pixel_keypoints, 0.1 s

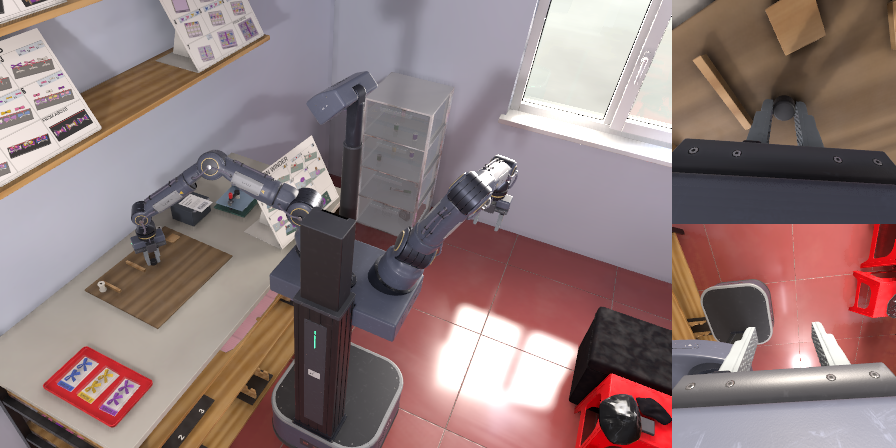R 505 -2 1806, -4 77 64, 89 32 -33, 62. L -681 134 2005, -4 76 64, 86 -30 42, 25. Base. Camera 1441, 4 -77 -64

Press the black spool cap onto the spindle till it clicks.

R656455500 L312512497321546496313551498 B500500500
